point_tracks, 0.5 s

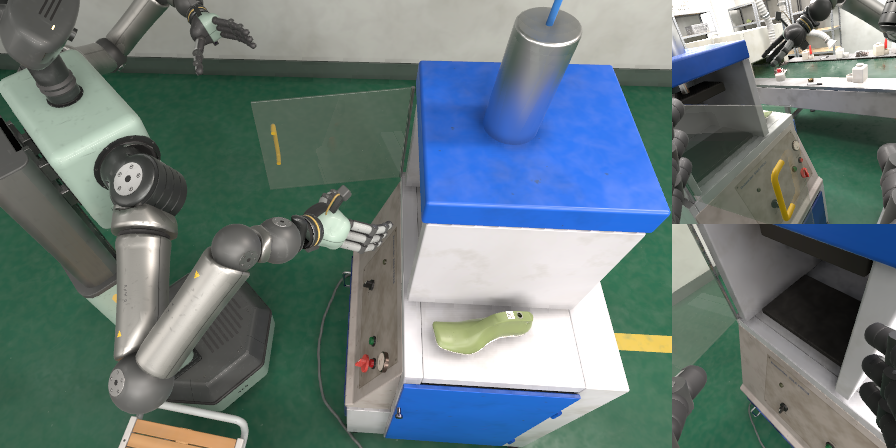R 47 -19 951, 61 -20 77, 68 63 -38, 109, tips 0 -64 146, 23 62 147, 0 62 147, -23 62 147. L -284 -431 1185, 51 75 -43, -83 55 -3, 126, tips 0 76 145, 23 -74 147, 0 -74 147, -23 -74 147. Camera 1971, -2 -56 -83
0: (320.3, 225.7, 0.860)
1: (336.5, 194.4, 0.976)
2: (380.6, 234.1, 0.927)
3: (0.000, -0.064, 0.146)
4: (0.023, 0.062, 0.147)
5: (0.000, 0.062, 0.147)
6: (-0.023, 0.062, 0.147)
10: (204.1, 25.3, 1.236)
11: (198.4, 68.0, 1.183)
12: (246.9, 36.5, 1.186)
13: (0.000, 0.076, 0.145)
14: (0.023, -0.074, 0.147)
15: (0.000, -0.074, 0.147)
16: (-0.023, -0.074, 0.147)

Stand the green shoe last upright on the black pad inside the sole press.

0: (357.2, 257.5, 0.850)
1: (386.2, 235.3, 0.956)
2: (409.2, 277.3, 0.914)
3: (0.000, -0.052, 0.146)
4: (0.023, 0.045, 0.147)
5: (0.000, 0.045, 0.147)
6: (-0.023, 0.045, 0.147)
10: (204.3, 25.4, 1.236)
11: (198.5, 68.1, 1.183)
12: (247.0, 36.5, 1.186)
